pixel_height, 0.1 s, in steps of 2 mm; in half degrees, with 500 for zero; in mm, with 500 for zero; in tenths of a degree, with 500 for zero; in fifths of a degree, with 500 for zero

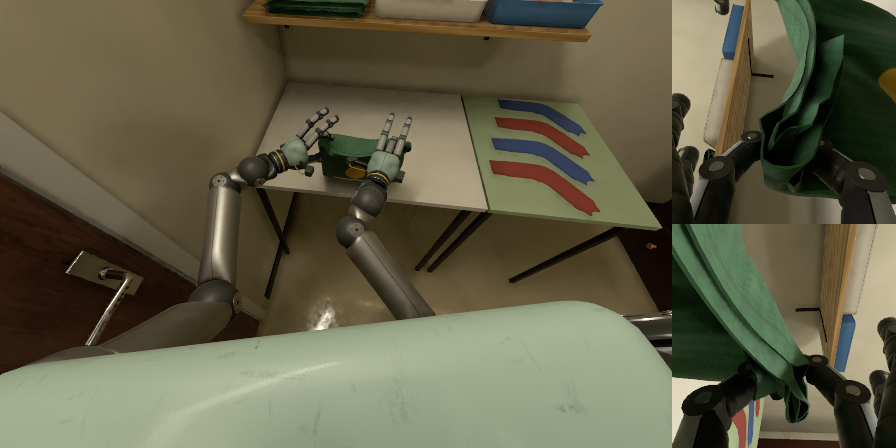R 163 454 533, 39 8 92, 2 -100 8, 1, tips 0 -11 146, 23 78 145, 0 7 148, -23 78 145. L -20 457 555, 82 5 57, -2 100 -7, 2, tips 0 13 146, 23 -78 145, 0 -6 148, -23 -78 145. Base. Head -6 59. Camera 1452, 0 86 52, 100 0 0

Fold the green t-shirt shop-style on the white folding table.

R394139509500500500499t500534477i500500500m500451459r500500500 L328134508500500500498t500465477i500500500m500548459r500499500 B500500500
